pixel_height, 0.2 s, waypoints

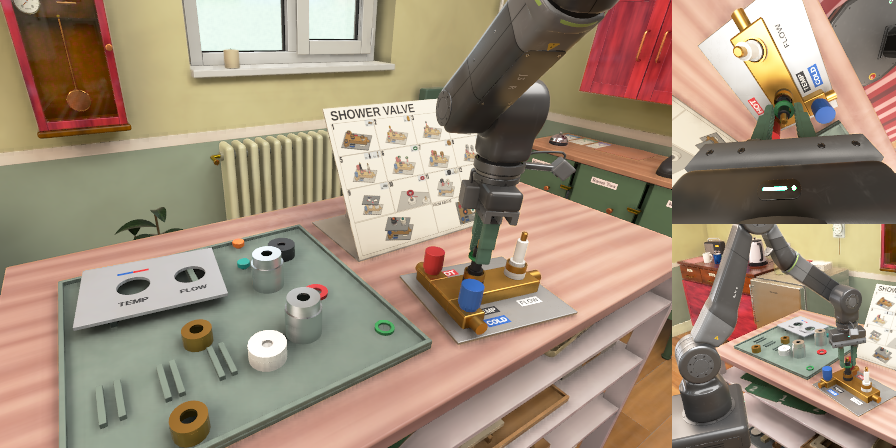R 240 322 561, 0 100 0, -7 0 -100, 29. Base. Camera 418, 1 45 89, 100 -3 0

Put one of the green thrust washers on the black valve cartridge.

R477261074500501500494 B500500500
